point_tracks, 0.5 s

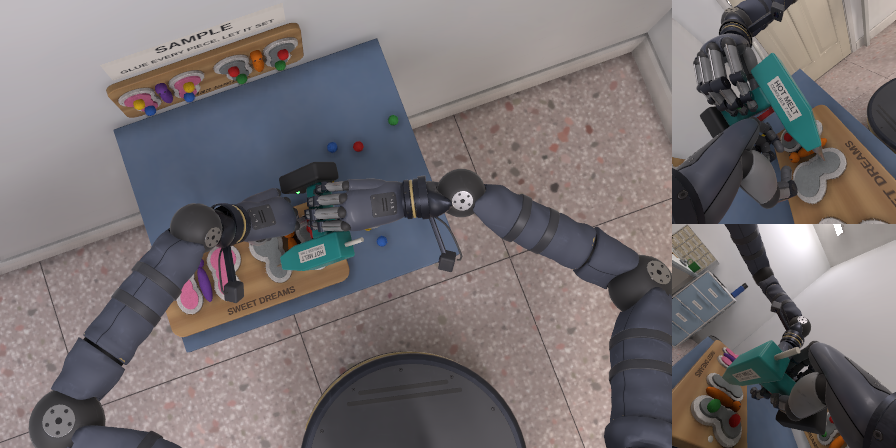R -21 -9 1268, -72 4 70, -69 14 -71, 22, tips 15 27 125, 21 64 125, 4 63 125, -13 61 122, -28 60 108. L -95 14 1339, 0 15 99, -94 34 -5, 12, tips 17 -27 107, 17 -65 108, 7 -44 74, -10 -40 66, -21 -40 59. Base. Camera 2164, 0 -14 -99
0: (378.7, 213.6, 1.184)
1: (330.6, 215.6, 1.283)
2: (312.0, 219.2, 1.253)
3: (0.015, 0.027, 0.125)
4: (0.021, 0.064, 0.125)
5: (0.004, 0.063, 0.125)
6: (-0.013, 0.061, 0.122)
7: (-0.028, 0.060, 0.108)
10: (272.1, 220.6, 1.220)
11: (268.9, 234.7, 1.338)
12: (287.0, 228.1, 1.340)
13: (0.017, -0.027, 0.107)
14: (0.017, -0.065, 0.108)
15: (0.007, -0.044, 0.074)
16: (-0.010, -0.040, 0.066)
17: (-0.021, -0.040, 0.059)
base: (0.000, 0.000, 0.000)

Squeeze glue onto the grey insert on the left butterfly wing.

0: (403.8, 215.3, 1.160)
1: (349.4, 217.9, 1.253)
2: (337.7, 220.4, 1.234)
3: (0.013, 0.060, 0.112)
4: (0.020, 0.048, 0.119)
5: (0.004, 0.055, 0.121)
6: (-0.012, 0.057, 0.120)
7: (-0.027, 0.059, 0.108)
10: (271.0, 217.8, 1.222)
11: (267.3, 232.1, 1.340)
12: (286.5, 225.1, 1.341)
14: (0.016, -0.069, 0.107)
15: (0.007, -0.044, 0.073)
17: (-0.021, -0.039, 0.060)
